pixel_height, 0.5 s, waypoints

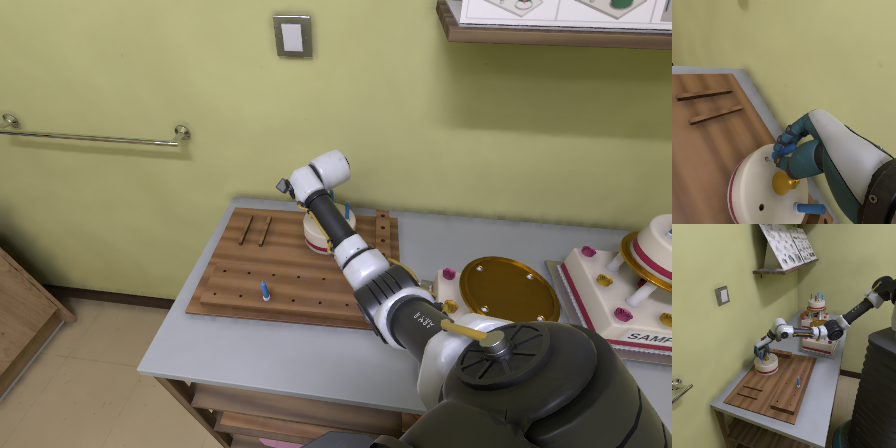R -69 585 682, -1 100 9, -39 -9 92, 2, tips 15 37 124, 24 52 125, 6 56 125, -10 43 56, -22 42 51. Base. Head -41 44. Camera 717, 0 70 72, 100 0 0

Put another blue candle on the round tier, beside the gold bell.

R310207119500500500498t498510497i499497498m500492496r500500500l501499501 B500500500 E500500
